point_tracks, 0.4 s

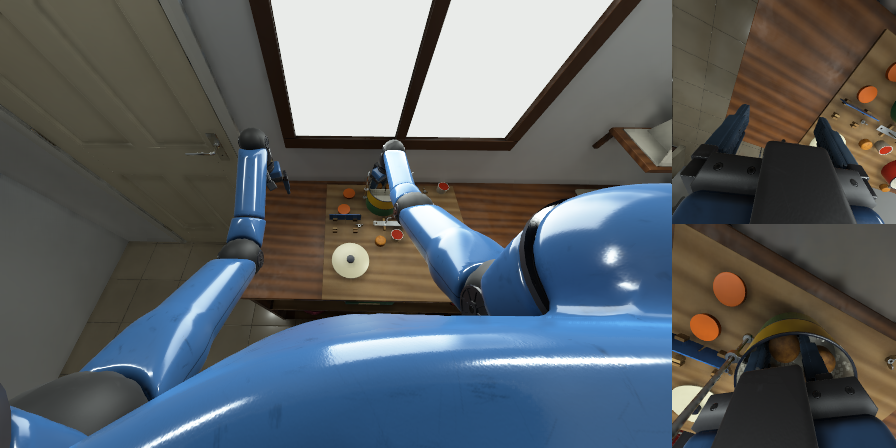R 186 -174 1003, -8 39 92, 81 -51 29, 43. L -226 -114 809, 0 49 87, 97 -22 13, 94. Base. Camera 893, 0 -49 -87
0: (384.0, 167.7, 0.893)
1: (371.1, 187.5, 0.994)
2: (381.7, 181.0, 1.013)
10: (263.3, 167.8, 0.704)
11: (288.2, 188.1, 0.816)
12: (256.6, 194.6, 0.802)
base: (0.000, 0.000, 0.000)

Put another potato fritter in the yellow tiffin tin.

0: (384.2, 167.1, 0.891)
1: (371.1, 187.2, 0.991)
2: (382.0, 180.5, 1.010)
10: (263.3, 167.8, 0.704)
11: (288.2, 188.1, 0.816)
12: (256.6, 194.6, 0.801)
